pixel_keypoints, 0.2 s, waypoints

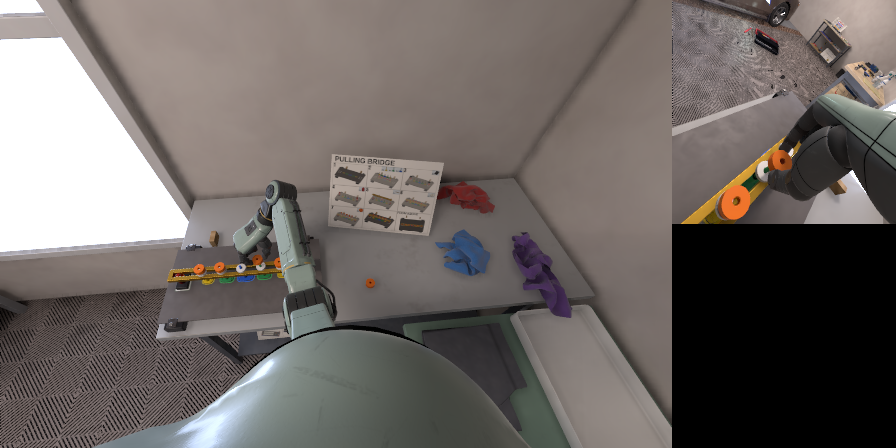R -259 114 910, -3 60 80, -88 36 -31, 15, tips 19 33 149, 20 78 150, 8 54 76, -14 52 67. Base. Head 10 53. Camera 948, 0 -61 -80

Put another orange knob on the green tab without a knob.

R414523511425551507419554512t503518495i502482494m500499501r500500500 B500500500 E499500
